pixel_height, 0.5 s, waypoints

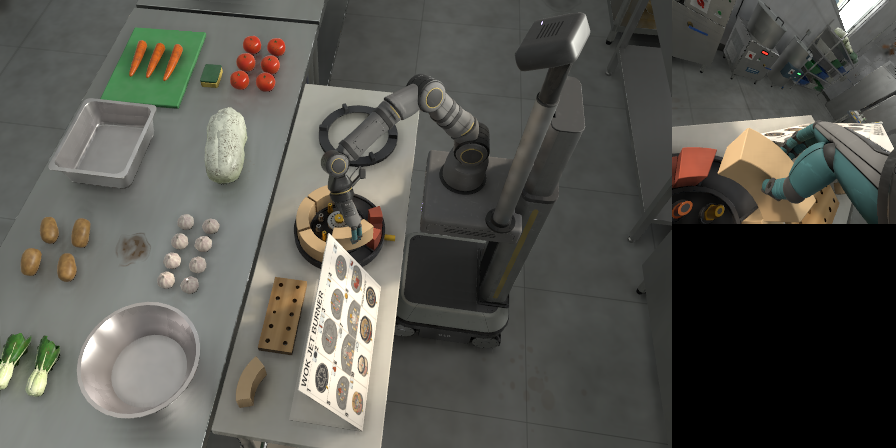R 30 1396 907, 0 100 0, 34 0 -94, 31, tips 13 16 104, 17 60 105, 3 60 105. Base. Camera 1560, -1 83 56, 100 1 0

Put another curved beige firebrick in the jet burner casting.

R353234157500498501485t502525493i500484495m500491497 B500500500
